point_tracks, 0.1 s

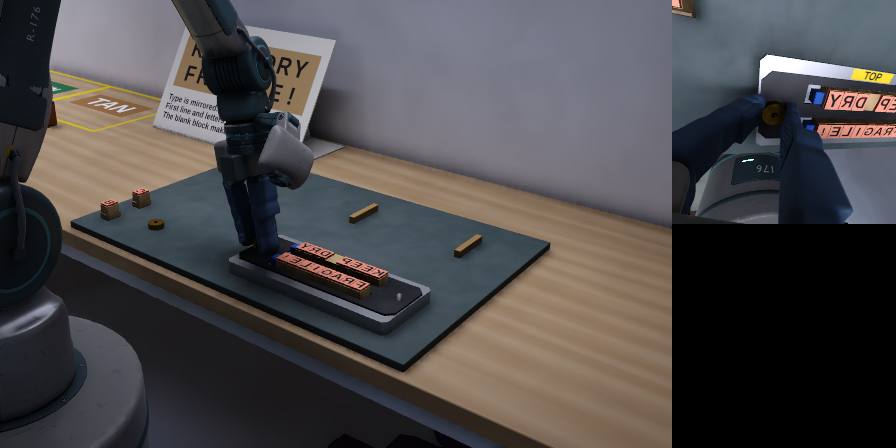R -100 26 1091, 13 96 26, 68 10 -72, 23. Base. Camera 523, 1 -91 -41
0: (251.7, 158.9, 1.060)
1: (255.8, 239.5, 1.107)
2: (274.3, 243.1, 1.076)
base: (0.000, 0.000, 0.000)

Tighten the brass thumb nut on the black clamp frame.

0: (253.8, 157.9, 1.062)
1: (260.7, 239.8, 1.098)
2: (267.3, 242.2, 1.082)
